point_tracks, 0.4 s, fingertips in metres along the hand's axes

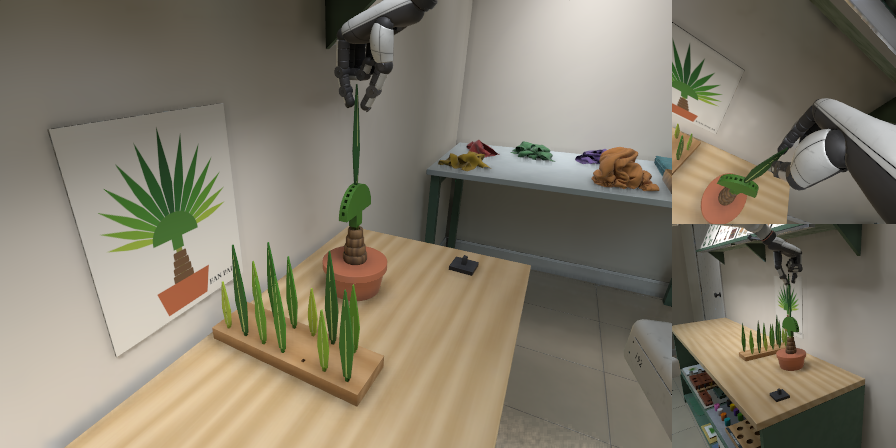R 44 -245 767, -11 88 45, -82 -34 47, 5, tips 22 48 176, 22 85 178, 9 63 101, -14 58 90, -31 57 81. Base. Camera 1315, -1 -91 -40
0: (366.1, 30.1, 0.712)
1: (362.6, 99.2, 0.761)
2: (352.0, 96.8, 0.772)
3 thumb: (0.022, 0.048, 0.176)
4 index: (0.022, 0.085, 0.178)
5 middle: (0.009, 0.063, 0.101)
6 ring: (-0.014, 0.058, 0.090)
7 little: (-0.031, 0.057, 0.081)
base: (0.000, 0.000, 0.000)

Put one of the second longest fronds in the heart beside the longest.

0: (378.3, 8.1, 0.706)
1: (374.6, 79.1, 0.755)
2: (363.3, 77.2, 0.766)
3 thumb: (0.021, 0.048, 0.176)
5 middle: (0.009, 0.063, 0.105)
6 ring: (-0.014, 0.057, 0.093)
7 little: (-0.030, 0.057, 0.083)
